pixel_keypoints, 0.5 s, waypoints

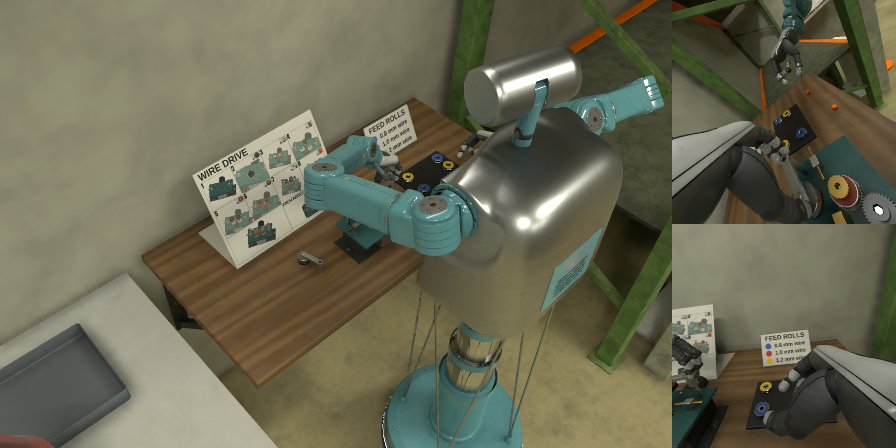R 385 -194 1963, -69 66 29, -38 -68 63, 19, tips 15 23 124, 15 70 126, 7 43 74. L 144 -118 1906, 0 68 74, -62 58 -53, 65, tips 15 -7 125, 24 -88 125, 6 -85 125. Base. Camera 1461, 0 -68 -73

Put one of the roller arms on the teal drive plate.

R657360500t499500500i500501499m500500500 L550394503541451505555431501t500489500i499505500m500504499 B500500500
